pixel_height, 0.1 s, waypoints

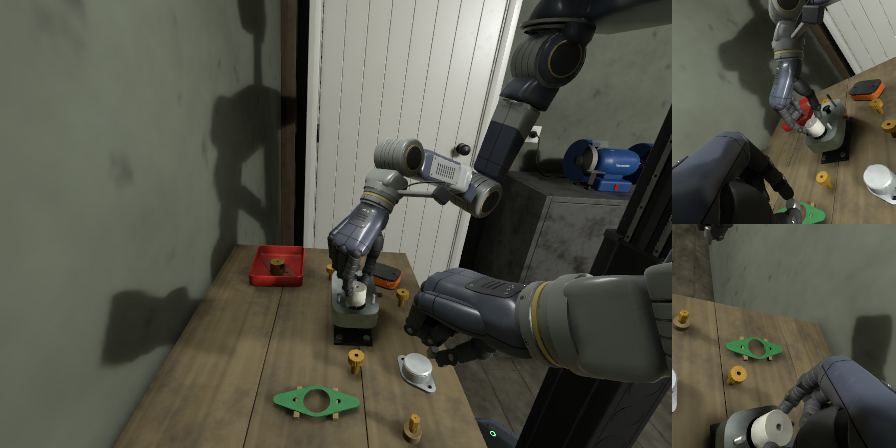R 57 320 484, 0 100 0, -64 0 -77, 16, tips 15 25 124, 15 68 125, 6 44 69, -10 41 61, -21 40 56. L 127 257 279, -16 95 26, 51 31 -80, 1, tips 14 -35 124, 16 -58 125, 7 -44 70, -10 -41 62, -22 -40 57. Base. Camera 430, 2 39 92, 100 -6 0

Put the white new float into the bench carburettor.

R356289100500500500485t500504499i500497499m500500501r500500500l501500500 L436345173500500500499t500497499i500503499m500500501r500500500l501500500 B500500500
